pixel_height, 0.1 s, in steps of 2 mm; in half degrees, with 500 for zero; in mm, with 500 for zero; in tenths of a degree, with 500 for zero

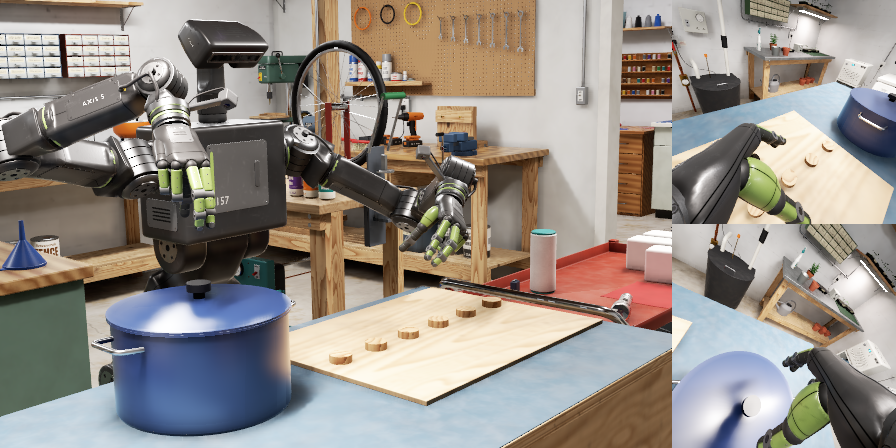R -218 208 1291, -1 100 -1, 41 0 -91, 96, tips 16 -10 123, 24 103 125, 7 104 125, -10 40 62, -21 39 56. L 150 345 1631, -65 71 -28, -41 -1 91, 96, tips 15 10 124, 23 -100 126, 6 -104 125, -10 -40 66, -21 -39 60. Base. Camera 1383, 0 17 98, 100 3 0

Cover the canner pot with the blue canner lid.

R193213588t500500500i500501500m500500500r500500502l501500501 L418251519t500500500i500496498m500500500r500500500l500500500 B500500500
